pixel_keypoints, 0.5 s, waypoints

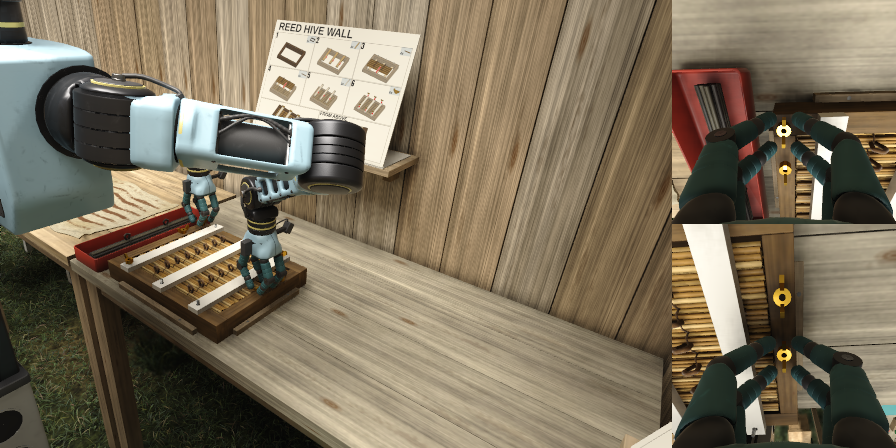R -165 131 994, -7 90 44, 79 32 -53, 15, tips 19 -16 131, 19 16 131, -19 15 131, -19 -15 131. L -379 -16 1262, -8 90 43, 79 32 -52, 15, tips 19 15 131, 19 -15 131, -19 -15 131, -19 16 131. Base. Camera 633, 7 -90 -44

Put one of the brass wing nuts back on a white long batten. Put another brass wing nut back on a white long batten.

R425517501421584499430591503t500504500i500495500m500496500r500504500 L363431501369493502363489499t500496500i500505500m500505500r500496500 B500500500
